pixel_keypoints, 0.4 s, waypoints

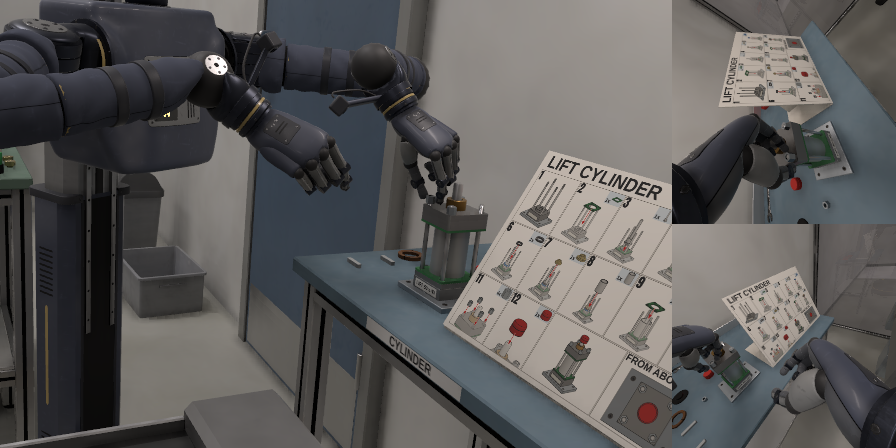R -4 -62 1075, 41 58 70, 73 24 -64, 11, tips 15 28 124, 15 65 125, 6 43 74, -10 40 66, -21 39 59. L 152 -48 1222, 17 87 47, -67 -25 70, 9, tips 15 -30 124, 15 -63 126, 7 -43 74, -10 -40 66, -22 -40 59. Base. Camera 427, 9 -96 -26

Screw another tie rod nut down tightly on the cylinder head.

R458347500487429502505437499t500500500i500500500m500500500l499500500 L585350500589451498598455503t500491498i501511498m500500500r500499500l501501501 B500500500
